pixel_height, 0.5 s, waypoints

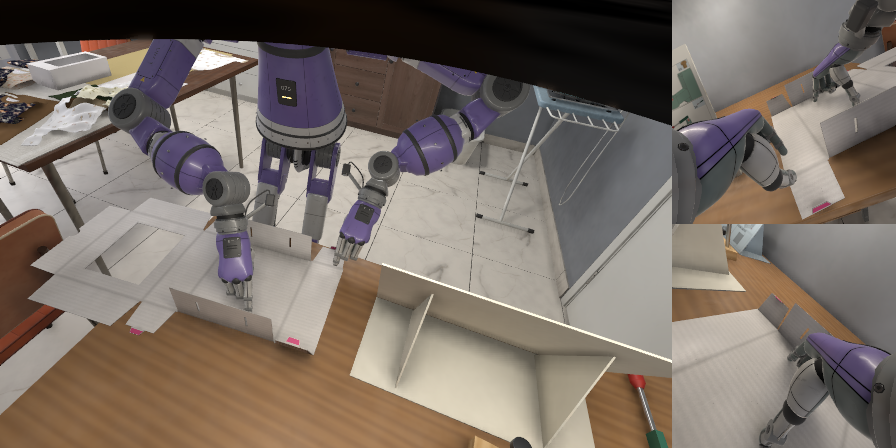R -129 596 446, 10 100 2, 15 1 -99, 74, tips 14 -13 122, 15 108 123, 6 43 75, -10 40 66. L 62 562 533, -23 97 -10, 26 16 95, 14, tips 15 -27 124, 15 -68 125, 6 -43 74, -10 -40 66. Base. Camera 607, 6 66 75, 100 -10 0

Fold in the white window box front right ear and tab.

R248291000499502500485t505505502i500503498m500500500r500500500 L342252038501500501499t499499500i500500500m500500500r500500500 B500500500
